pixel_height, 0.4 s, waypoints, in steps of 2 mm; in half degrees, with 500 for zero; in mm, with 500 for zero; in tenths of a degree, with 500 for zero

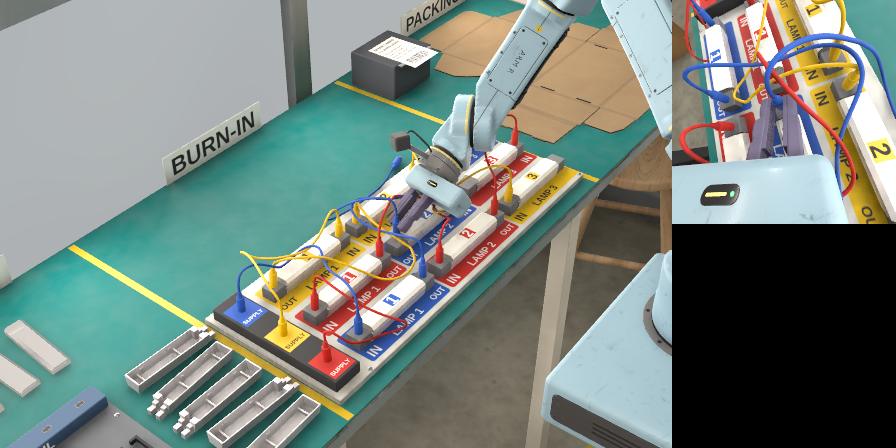R 62 886 1162, -64 53 -56, -64 3 77, 10. Base. Camera 1750, -2 61 79, 100 4 0

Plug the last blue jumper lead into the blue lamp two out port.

R397225425500500500490
